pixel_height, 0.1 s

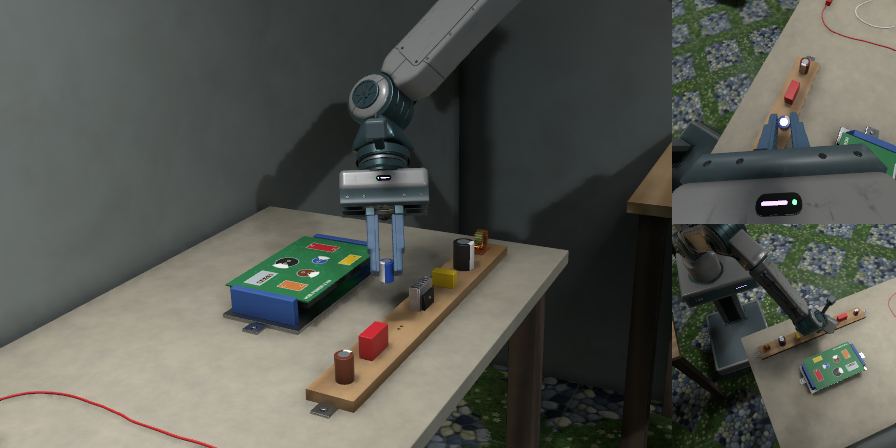R 45 397 946, -2 75 -66, -100 0 3, 17. Camera 490, -2 34 94, 100 4 0

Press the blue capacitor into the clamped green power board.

R379262093500519500484
